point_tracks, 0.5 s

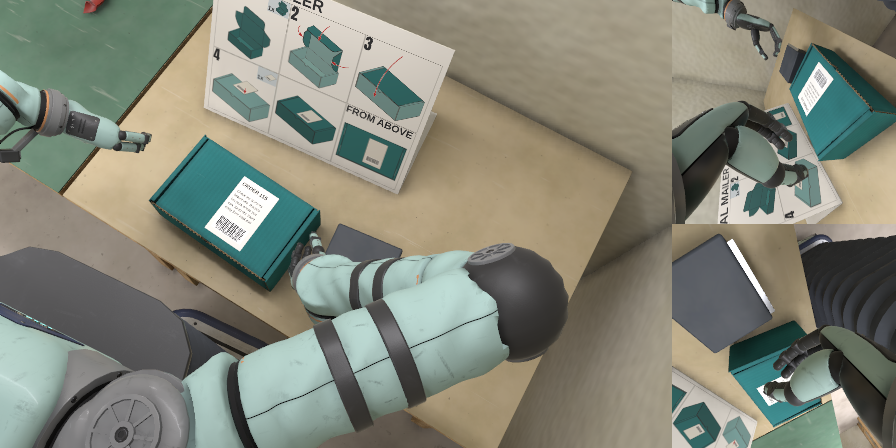R -41 32 923, -3 -68 73, -44 67 60, 16, tips 13 25 105, 17 54 105, 3 54 105. L -326 -136 935, 20 -10 97, -93 -33 16, 32, tips 13 -17 105, 18 -62 106, 3 -62 106. Camera 1050, 1 -32 -95
0: (308.2, 304.5, 0.835)
1: (313.2, 236.3, 0.912)
2: (303.7, 251.4, 0.934)
3: (0.013, 0.025, 0.105)
4: (0.017, 0.054, 0.105)
5: (0.003, 0.054, 0.105)
10: (79.4, 132.7, 0.819)
11: (112.5, 131.1, 0.940)
12: (141.5, 141.2, 0.931)
13: (0.013, -0.017, 0.105)
14: (0.018, -0.062, 0.106)
15: (0.003, -0.062, 0.106)

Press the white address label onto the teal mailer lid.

done
